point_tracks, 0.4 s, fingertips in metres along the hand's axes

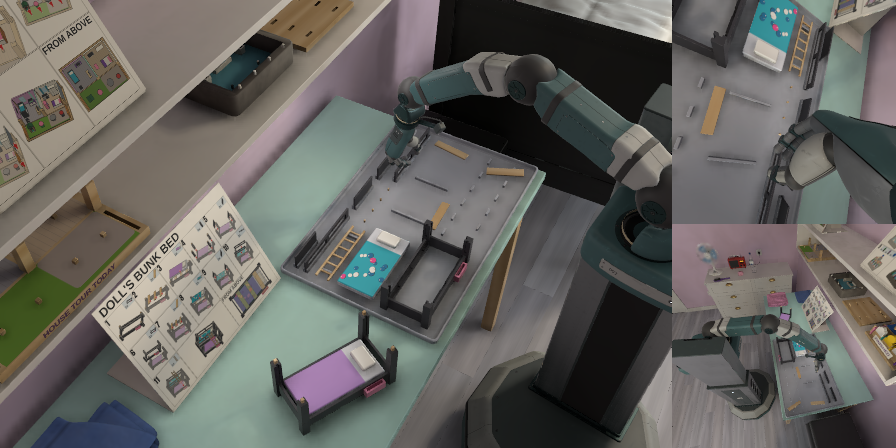R 195 -178 1992, 43 23 87, -74 64 20, 19, tips 15 30 124, 24 64 125, 6 64 125. Base. Camera 1508, -1 -66 -75
0: (393.1, 139.8, 1.888)
1: (415.7, 149.7, 1.988)
2: (404.3, 159.6, 1.996)
3 thumb: (0.015, 0.030, 0.124)
4 index: (0.024, 0.064, 0.125)
5 middle: (0.006, 0.064, 0.125)
base: (0.000, 0.000, 0.000)

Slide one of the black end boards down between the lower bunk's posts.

0: (386.6, 133.6, 1.908)
1: (409.6, 148.3, 2.006)
2: (396.3, 154.4, 2.017)
